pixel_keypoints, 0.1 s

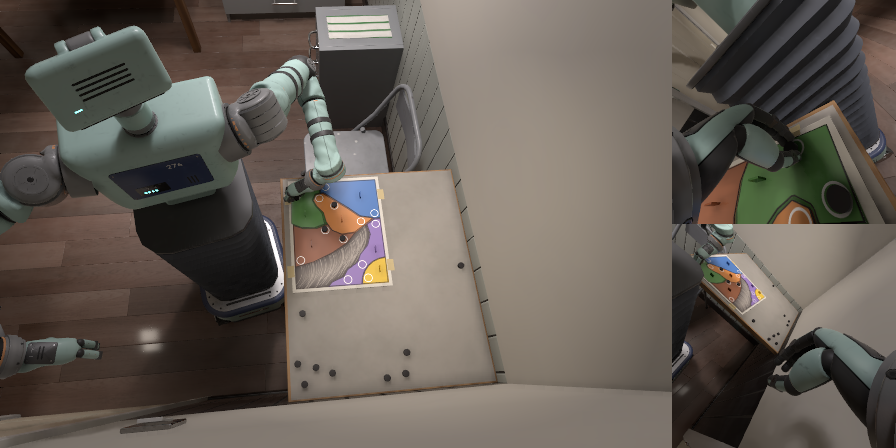R -471 239 721, -4 36 93, 100 -2 5, 15, tips 13 25 105, 18 53 105, 3 54 105. L -127 -90 1232, -10 28 95, 92 -34 19, 15, tips 14 -26 104, 19 -52 105, 5 -54 105. Base. Camera 1137, 4 -36 -93

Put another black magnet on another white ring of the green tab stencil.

R208681500243688500259687500t500501500m500500500 L460435501467453502454461500t499503500i500497500m500498500 B500500500
